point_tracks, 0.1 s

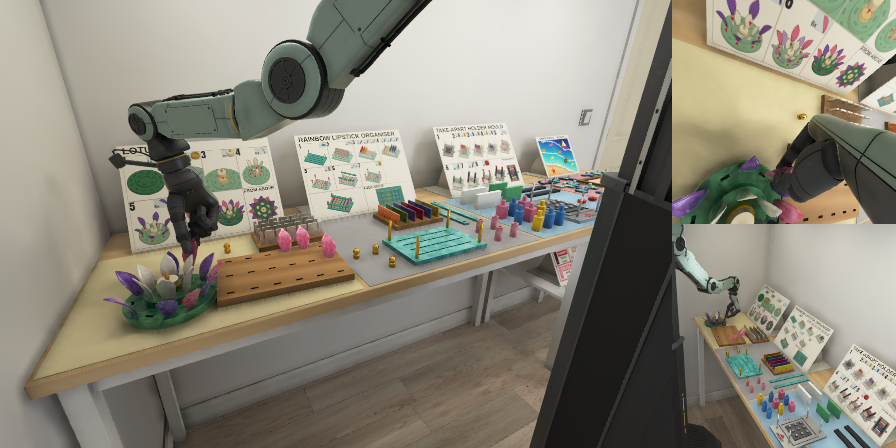R -312 48 674, 14 96 -24, 23 21 95, 0, tips 20 45 148, 22 64 150, 8 55 75, -14 52 67. Base. Camera 357, -2 -93 -36
0: (188.8, 193.2, 0.703)
1: (187.1, 244.7, 0.664)
2: (193.3, 246.0, 0.683)
3: (0.020, 0.045, 0.148)
4: (0.022, 0.064, 0.150)
5: (0.008, 0.055, 0.075)
6: (-0.014, 0.052, 0.067)
base: (0.000, 0.000, 0.000)

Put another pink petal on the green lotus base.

0: (189.0, 193.1, 0.703)
1: (187.2, 244.6, 0.664)
2: (193.4, 245.9, 0.683)
3: (0.021, 0.055, 0.145)
4: (0.023, 0.054, 0.147)
